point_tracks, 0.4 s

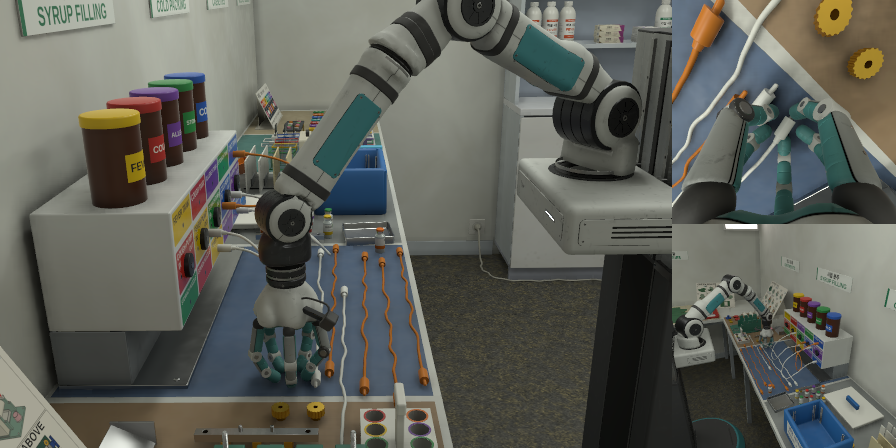R -71 228 1054, 2 96 29, -97 -4 22, 33, tips 0 -24 147, 23 -8 146, 14 20 146, -14 20 146, -23 -8 147. Base. Camera 1375, -2 -94 -33
0: (286.2, 298.4, 1.018)
1: (305.9, 370.9, 1.048)
2: (273.5, 367.8, 1.060)
3: (0.000, -0.024, 0.147)
4: (0.023, -0.008, 0.146)
5: (0.014, 0.020, 0.146)
6: (-0.014, 0.020, 0.146)
7: (-0.023, -0.008, 0.147)
base: (0.000, 0.000, 0.000)

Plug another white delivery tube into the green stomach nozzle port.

0: (286.4, 299.8, 1.018)
1: (304.1, 372.2, 1.048)
2: (275.8, 369.7, 1.058)
3: (0.000, -0.020, 0.146)
4: (0.020, -0.007, 0.145)
5: (0.012, 0.017, 0.145)
6: (-0.012, 0.017, 0.145)
7: (-0.019, -0.006, 0.146)
